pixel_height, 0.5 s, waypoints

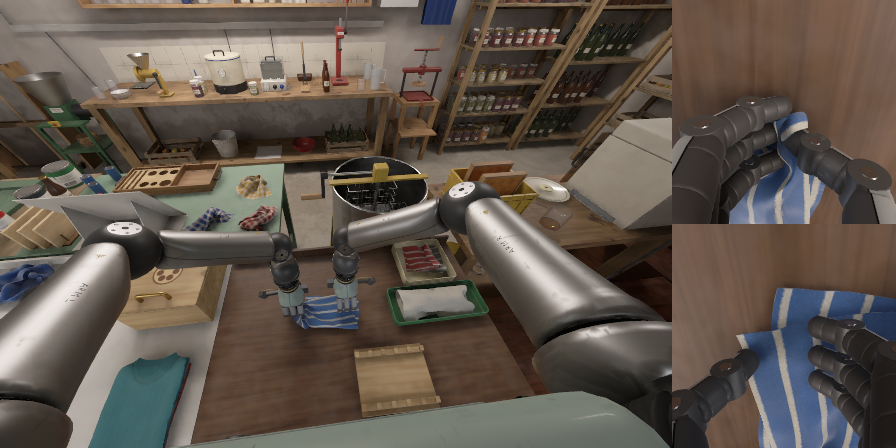R 31 759 351, 1 100 -4, 12 -4 -99, 36, tips 0 -28 145, 23 26 146, 0 26 146, -23 26 147. L -139 761 325, 0 100 -3, -10 4 99, 1, tips 0 7 143, 23 -4 144, 0 -12 146, -23 -5 145. Base. Camera 779, 0 73 69, 100 0 0

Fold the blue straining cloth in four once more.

R344301014499500500475t500516496i500490498m500490498r500489498 L295307014500500500499t500492497i500499500m500507499r500502499 B500500500
